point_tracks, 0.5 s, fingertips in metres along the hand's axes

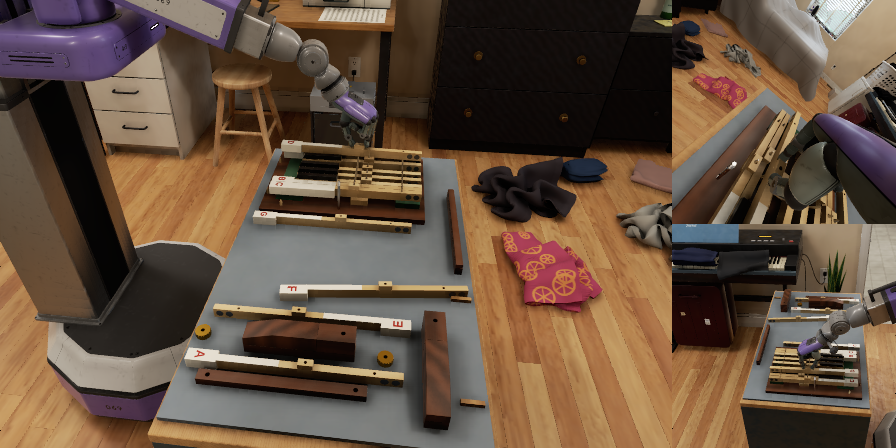R 57 -196 1179, -3 79 61, 99 9 -8, 3, tips 15 31 122, 15 64 122, 7 33 70, -8 28 64, -17 31 57. Base. Camera 663, 0 -79 -61
0: (361.8, 93.6, 1.106)
1: (354.1, 140.8, 1.180)
2: (363.5, 141.6, 1.178)
3 thumb: (0.015, 0.031, 0.122)
4 index: (0.015, 0.064, 0.122)
5 middle: (0.007, 0.033, 0.070)
6 ring: (-0.008, 0.028, 0.064)
7 little: (-0.017, 0.031, 0.057)
base: (0.000, 0.000, 0.000)

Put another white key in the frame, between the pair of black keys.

0: (360.1, 98.8, 1.113)
1: (354.4, 145.6, 1.188)
2: (362.6, 146.1, 1.186)
3 thumb: (0.018, 0.051, 0.114)
4 index: (0.018, 0.044, 0.117)
5 middle: (0.007, 0.033, 0.069)
6 ring: (-0.008, 0.029, 0.063)
7 little: (-0.016, 0.031, 0.057)
